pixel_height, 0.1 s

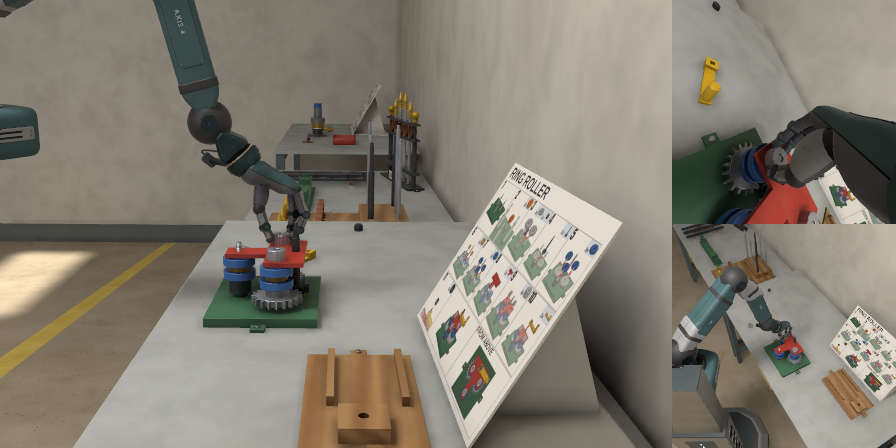R -96 321 1271, 10 98 -15, 93 -4 36, 23, tips 14 24 124, 25 61 126, 7 63 125. Base. Camera 437, 0 23 97, 100 -1 0

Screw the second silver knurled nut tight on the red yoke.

R281233114510515502485t504520495i497487496m499490496 B500500500
